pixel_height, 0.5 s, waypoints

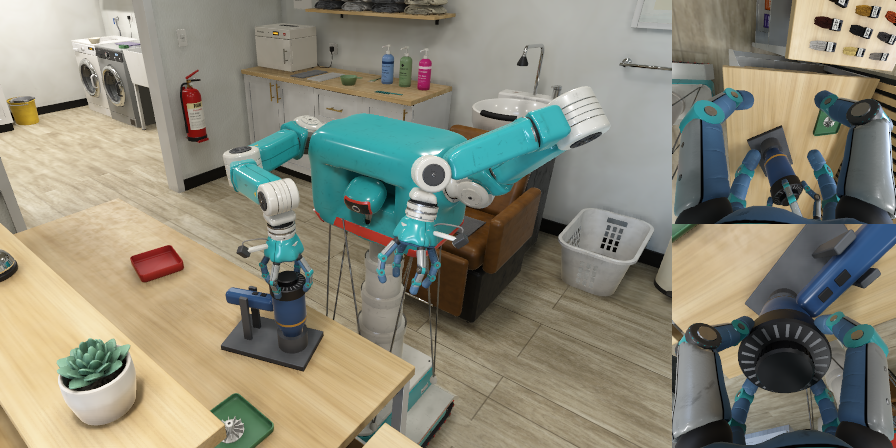R -117 627 871, 3 100 -1, 37 0 93, 76, tips 0 -44 123, 45 0 123, 0 46 123, -45 0 123. L 130 545 764, -21 94 -29, 24 -24 -94, 77, tips 0 46 123, 45 0 123, 0 -45 123, -45 0 123. Base. Camera 819, -1 48 88, 100 1 0

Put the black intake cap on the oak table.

R286277206498430501485t500531491i453500480m500451478r548500480 L404278274500500500501t500501500i500500500m500500500r500500500 B500500500
